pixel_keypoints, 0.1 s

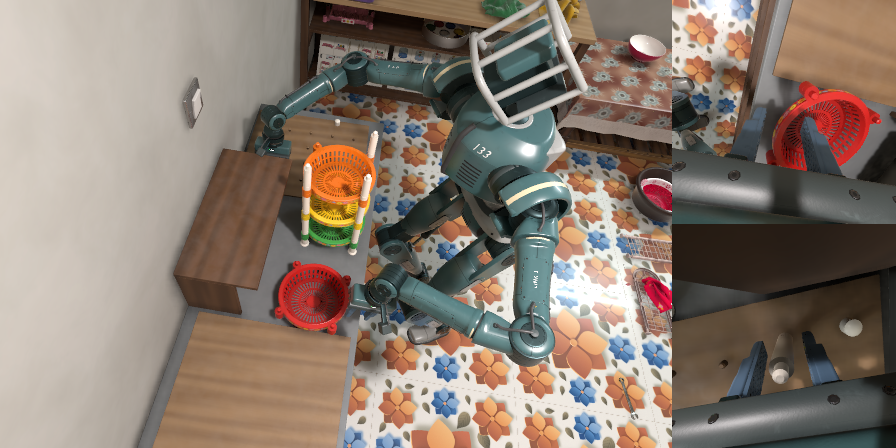R -211 -175 1499, -10 70 70, -99 -14 0, 40. L 58 233 1164, -31 51 80, -95 -23 -22, 40. Base. Camera 1219, 8 -55 -83

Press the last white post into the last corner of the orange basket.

R437378502445424502428420502 L539605500 B500500500
